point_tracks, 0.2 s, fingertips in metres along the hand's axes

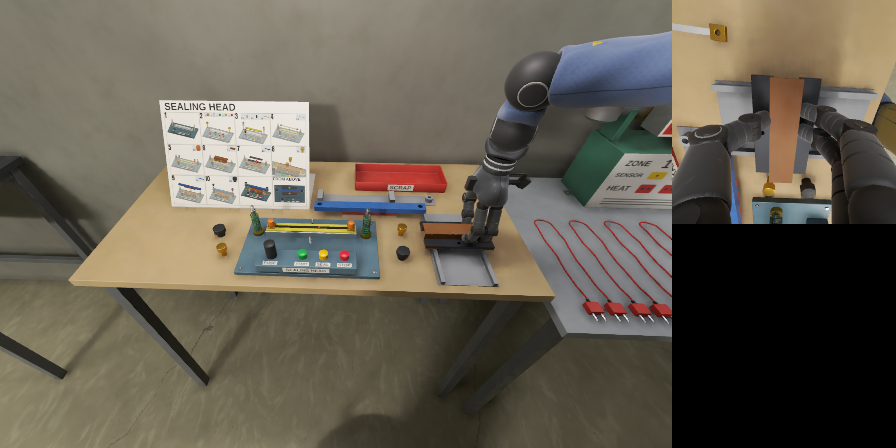R 342 10 740, 0 72 69, -5 69 -72, 33, tips 0 -28 176, 15 28 178, -15 28 178. Base. Head -4 43. Camera 573, 0 -72 -69
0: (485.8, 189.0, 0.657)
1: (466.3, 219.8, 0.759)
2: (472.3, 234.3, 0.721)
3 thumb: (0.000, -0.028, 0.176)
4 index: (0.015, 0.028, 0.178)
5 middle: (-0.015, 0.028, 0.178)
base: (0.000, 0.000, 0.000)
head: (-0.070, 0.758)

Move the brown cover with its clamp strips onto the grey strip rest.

0: (485.9, 189.2, 0.658)
1: (467.0, 221.9, 0.754)
2: (471.3, 232.3, 0.727)
3 thumb: (0.000, -0.005, 0.167)
4 index: (0.015, 0.008, 0.172)
5 middle: (-0.015, 0.009, 0.172)
